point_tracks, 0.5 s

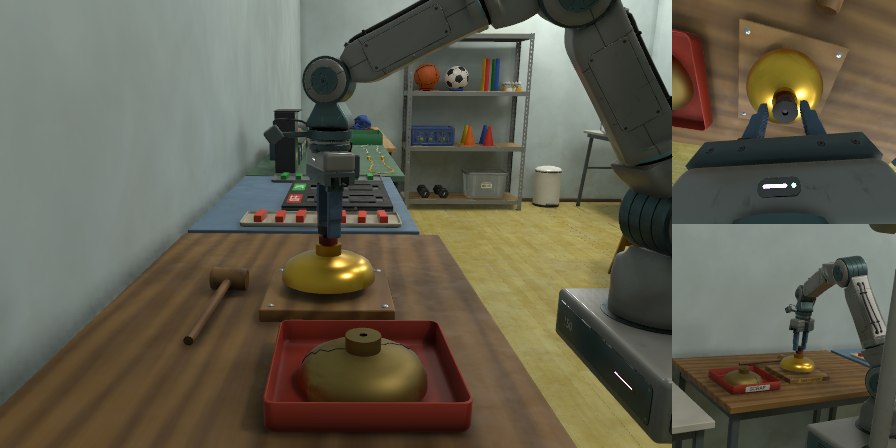R -11 3 921, -1 97 23, -29 -22 93, 45. Camera 338, 0 -97 -23
0: (328.5, 149.2, 0.894)
1: (333.9, 229.9, 0.891)
2: (322.3, 220.7, 0.951)

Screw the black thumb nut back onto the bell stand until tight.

0: (328.9, 148.9, 0.895)
1: (346.3, 227.4, 0.907)
2: (310.3, 222.4, 0.937)
